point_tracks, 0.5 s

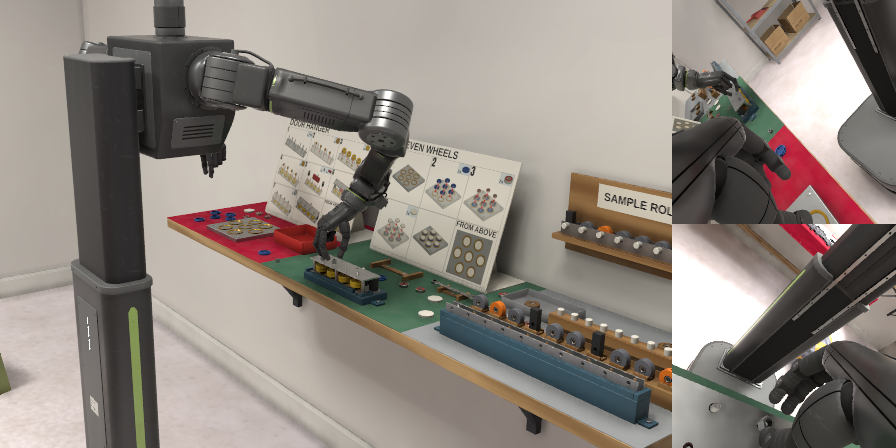R -6 68 1864, 0 96 28, -95 9 -31, 19, tips 12 24 104, 20 55 105, 5 55 105, -9 33 55, -18 33 50. L -346 -141 2233, -1 96 27, -47 -24 85, 18, tips 13 -18 104, 13 -61 106, 6 -37 62, -8 -34 55, -18 -33 50. Base. Camera 640, 1 -96 -27
0: (332.5, 202.0, 1.830)
1: (340.5, 252.4, 1.870)
2: (324.2, 254.1, 1.857)
3: (0.012, 0.024, 0.104)
4: (0.020, 0.055, 0.105)
5: (0.005, 0.055, 0.105)
6: (-0.009, 0.033, 0.055)
7: (-0.018, 0.033, 0.050)
10: (205.9, 127.2, 2.201)
11: (205.0, 169.9, 2.249)
12: (209.7, 172.5, 2.217)
13: (0.013, -0.018, 0.104)
14: (0.013, -0.061, 0.106)
15: (0.006, -0.037, 0.062)
16: (-0.008, -0.034, 0.055)
17: (-0.018, -0.033, 0.050)
base: (0.000, 0.000, 0.000)

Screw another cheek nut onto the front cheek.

0: (333.2, 205.6, 1.834)
1: (332.9, 254.3, 1.885)
2: (333.2, 259.5, 1.848)
3: (0.012, 0.023, 0.104)
5: (0.005, 0.054, 0.105)
6: (-0.009, 0.034, 0.054)
10: (205.7, 127.2, 2.202)
11: (204.9, 169.9, 2.250)
12: (209.6, 172.5, 2.218)
13: (0.013, -0.018, 0.105)
14: (0.012, -0.060, 0.105)
16: (-0.008, -0.034, 0.054)
17: (-0.017, -0.033, 0.050)
